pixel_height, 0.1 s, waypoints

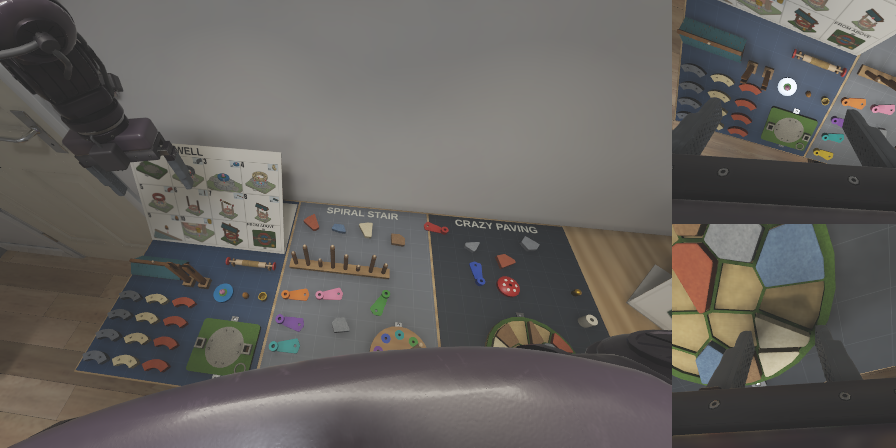R 513 668 6, 0 100 0, 95 0 -32, 55. L -338 359 329, 0 100 0, 99 0 14, 110. Base. Head -8 56. Camera 705, 0 83 56, 100 0 0

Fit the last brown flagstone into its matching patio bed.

R563378056500482500493 L152184346500500500500 B500500500 E495499
